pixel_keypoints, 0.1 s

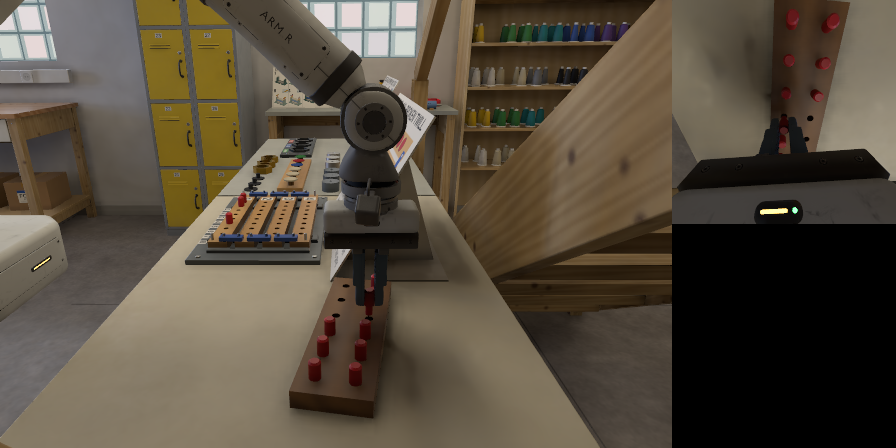R 43 90 586, 1 94 35, -100 0 2, 12. Camera 348, -1 -94 -35

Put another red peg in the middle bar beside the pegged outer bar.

R521424527529556525514556525
